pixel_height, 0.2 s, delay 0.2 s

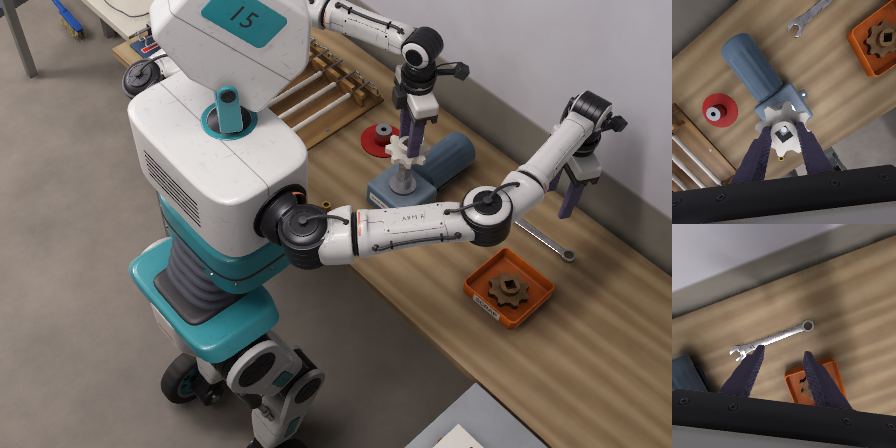R 495 1346 1087, 0 100 0, 26 0 -97, 63. L 184 1289 1186, 0 100 0, 27 0 -96, 41. Base. Camera 1495, 2 80 60, 100 -2 0

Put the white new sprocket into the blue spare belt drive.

R557198149 L407149184500500500490 B500500500
